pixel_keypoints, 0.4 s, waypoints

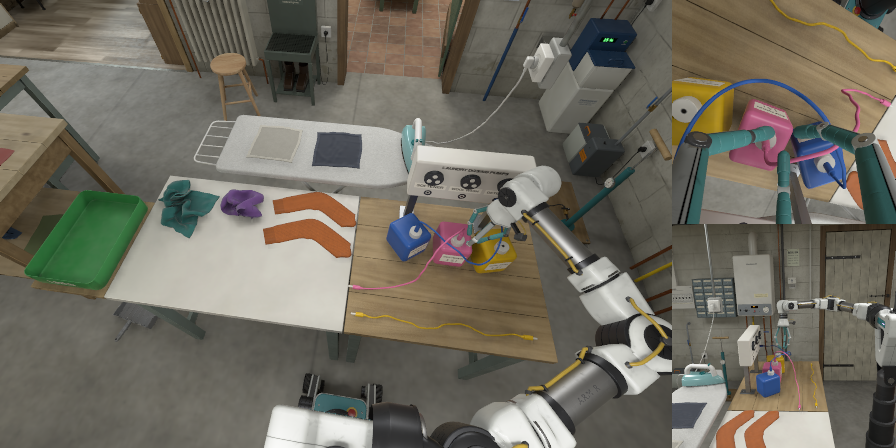R 434 47 1007, -15 48 86, -95 -30 0, 26, tips 0 -19 200, 17 10 200, -17 9 200. Base. Camera 1146, -1 -53 -85

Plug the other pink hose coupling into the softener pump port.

R637513426625539439607538431t500500500i501500500m500501500 B500500500
